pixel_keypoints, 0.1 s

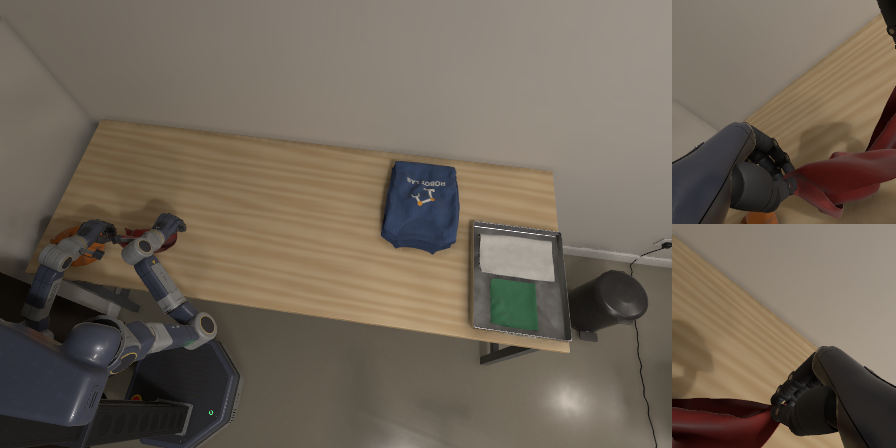R -579 18 1411, 5 23 97, 17 -96 22, 0, tips 14 39 125, 21 51 126, 3 48 126, -13 47 121, -28 49 109. L -800 43 1407, 4 24 97, -12 97 -23, 0, tips 16 -43 124, 21 -58 124, 4 -51 126, -13 -50 122, -28 -51 109. Base. Camera 1460, -1 -42 -91

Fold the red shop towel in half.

R323490481338507483341494484t502515495i499492496m501495498r500500500l500500500 L252495486273511488275502488t500491497i500502499m500504498r500500500l500499500 B500500500
